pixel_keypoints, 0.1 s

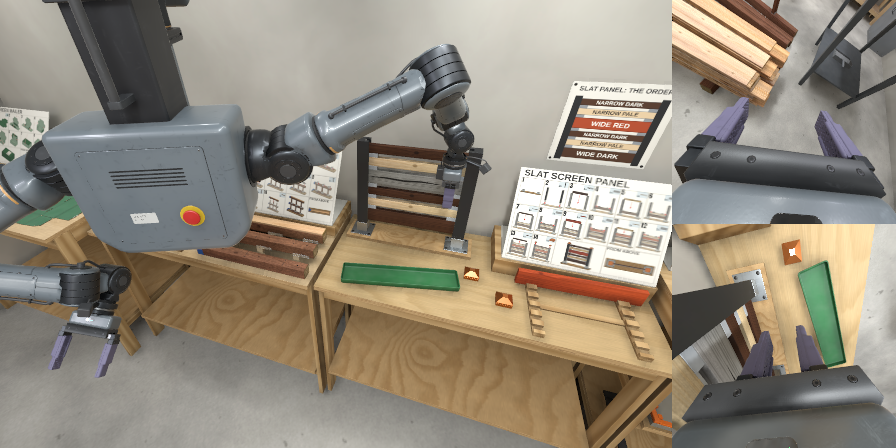R 355 -74 1080, 5 81 59, -34 57 -75, 34. L -597 333 790, -17 94 -29, -98 -19 -5, 94. Base. Camera 840, -4 -81 -58

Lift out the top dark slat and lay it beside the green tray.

R609389490605435491602448490 B500500500
